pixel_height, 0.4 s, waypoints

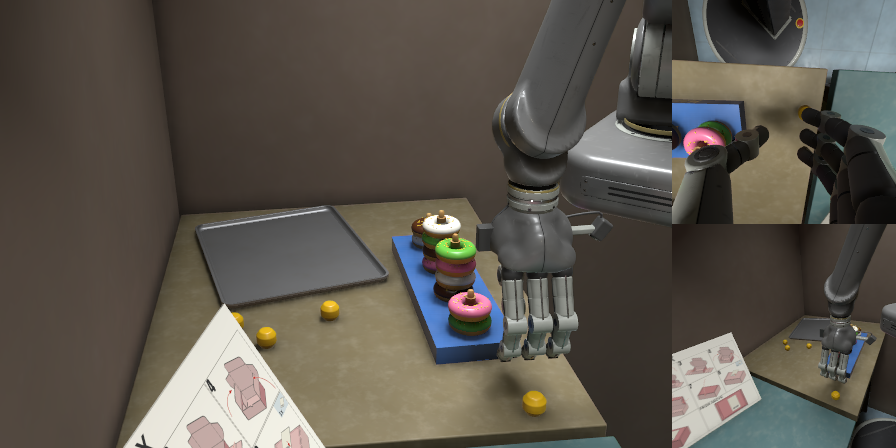R 221 533 846, 0 100 -1, 8 -1 -100, 41, tips 0 -32 176, 30 31 178, 0 32 178, -30 31 178. Camera 629, -1 40 91, 100 3 0

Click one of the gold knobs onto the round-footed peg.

R536370064499489499499t500499500i500500501m500499500r500501500
